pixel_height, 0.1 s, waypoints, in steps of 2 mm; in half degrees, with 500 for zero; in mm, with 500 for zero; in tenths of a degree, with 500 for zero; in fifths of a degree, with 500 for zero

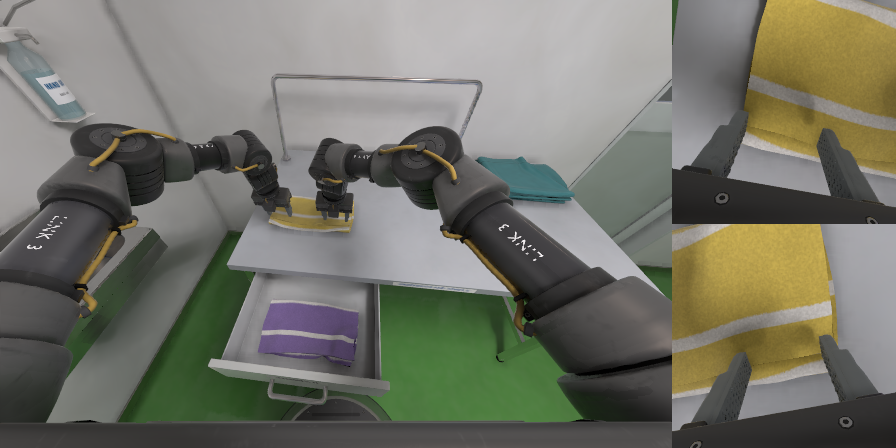R 0 549 543, 3 96 28, 99 0 -11, 63. L -199 549 569, 3 96 27, 99 0 -11, 63. Base. Head 0 47. Camera 1402, 0 73 68, 100 0 0

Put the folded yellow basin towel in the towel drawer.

R336219417499499500500 L281214417499499500500 B500500500 E499500
